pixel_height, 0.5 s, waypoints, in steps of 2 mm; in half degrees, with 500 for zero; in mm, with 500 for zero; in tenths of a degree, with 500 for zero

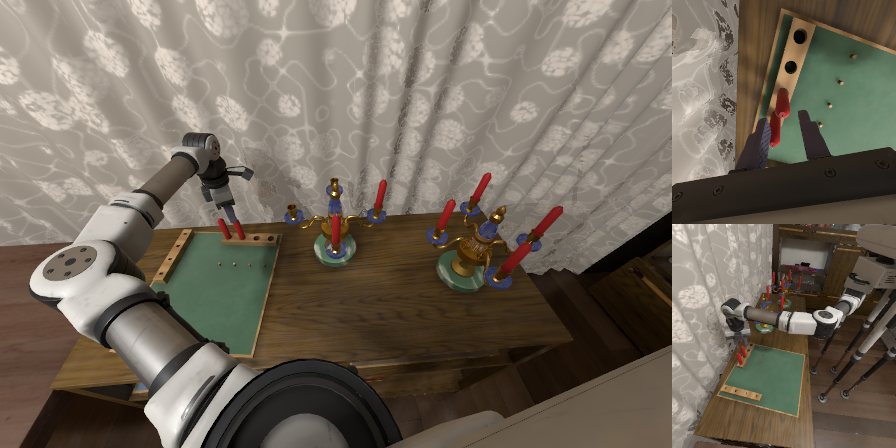R -319 524 533, 0 100 -1, 47 -1 -88, 34. Base. Camera 1445, 0 73 69, 100 0 0

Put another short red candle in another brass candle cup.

R237225432501500500500 B500500500
